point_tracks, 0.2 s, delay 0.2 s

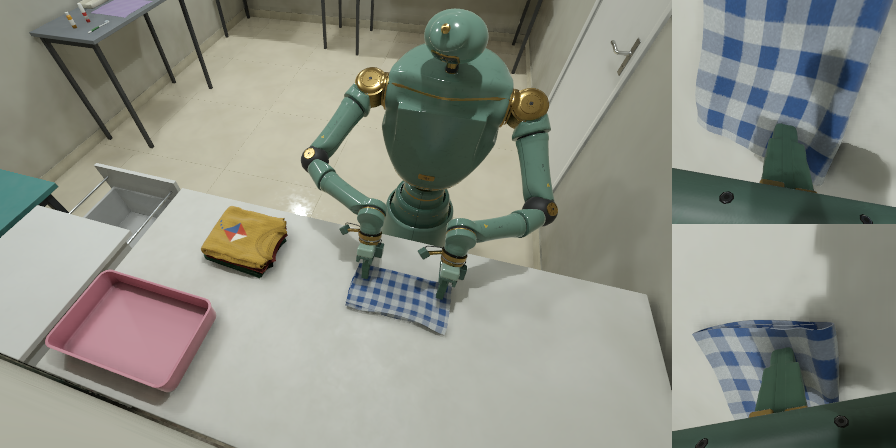R 92 157 1083, -6 89 45, 29 -41 86, 0. L 311 210 1031, -13 87 47, 31 -41 86, 0. Base. Camera 964, -3 -62 -78
0: (368.2, 239.8, 1.029)
1: (363.6, 274.8, 1.074)
2: (365.0, 271.4, 1.091)
10: (450.7, 260.2, 0.975)
11: (439.3, 291.3, 1.040)
12: (439.0, 295.3, 1.023)
base: (0.000, 0.000, 0.000)

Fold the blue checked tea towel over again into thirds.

0: (369.1, 236.9, 1.037)
1: (364.5, 271.8, 1.083)
2: (365.9, 268.4, 1.100)
10: (451.1, 257.4, 0.984)
11: (439.7, 288.3, 1.049)
12: (439.4, 292.1, 1.032)
